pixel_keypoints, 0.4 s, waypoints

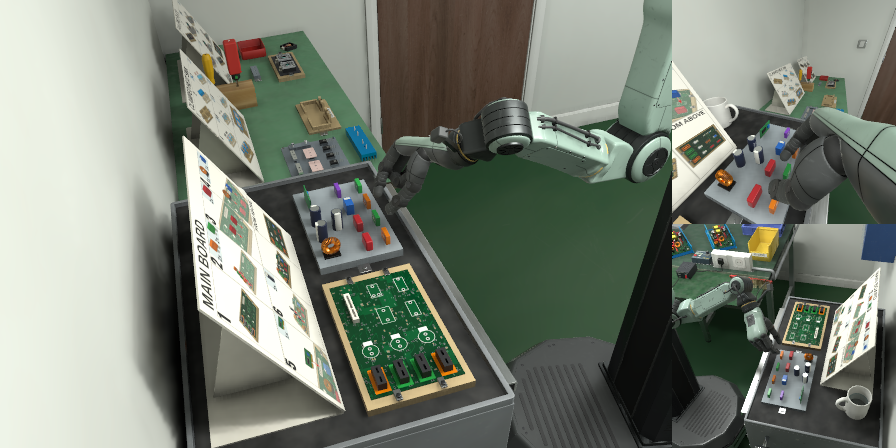R 92 -49 1071, -50 78 39, -35 -59 73, 18, tips 19 30 148, 20 82 150, 8 52 90, -14 48 80. Camera 710, -8 -79 -61

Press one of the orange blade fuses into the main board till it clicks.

R591408496557496497550476503t500500500i500500500m500500500r500500500
